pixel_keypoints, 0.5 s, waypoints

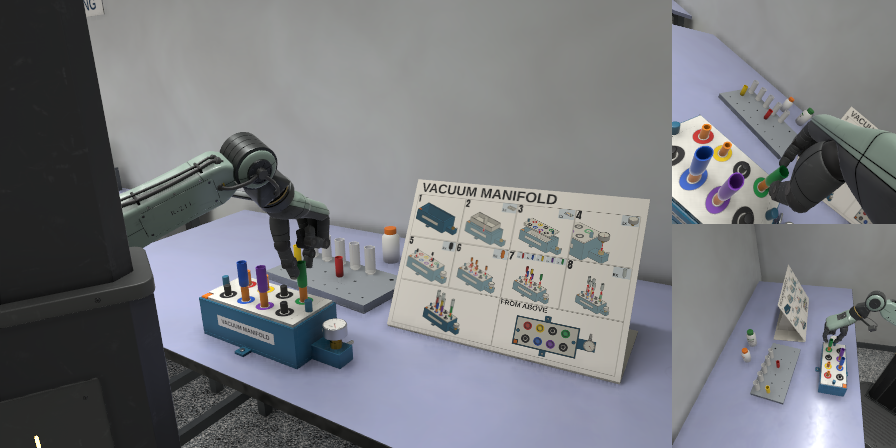R -64 74 1045, 9 93 35, 52 -35 78, 13, tips 20 34 149, 21 78 150, 8 54 78, -13 51 69. Base. Camera 545, -6 -95 -31

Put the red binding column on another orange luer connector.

R459409507460509505472498509t499497500i499504500m499498512r500497511 B500500500
